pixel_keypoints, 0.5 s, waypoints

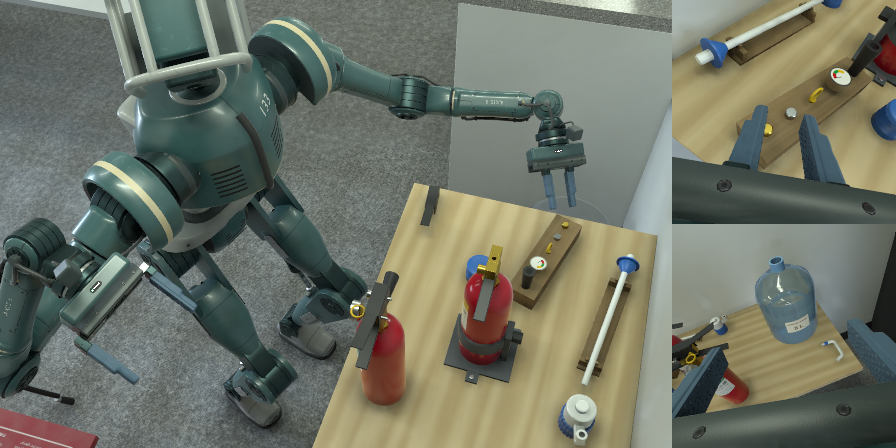R -236 155 958, 80 60 1, -53 72 -45, 110. L 479 -45 1511, 13 99 -6, -99 13 0, 30. Base. Camera 1321, -9 -60 -80

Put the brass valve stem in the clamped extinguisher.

R253590500 L717390505716475506739468507 B500500500
